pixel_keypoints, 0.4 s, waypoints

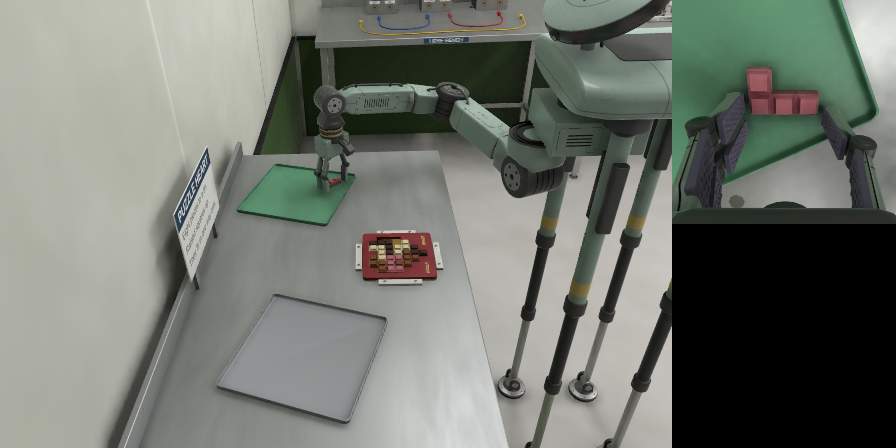R -6 -127 1624, 4 81 58, 75 -41 52, 68. Base. Camera 1712, -5 -81 -58

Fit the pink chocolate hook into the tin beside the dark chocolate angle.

R495378500487441502506426498
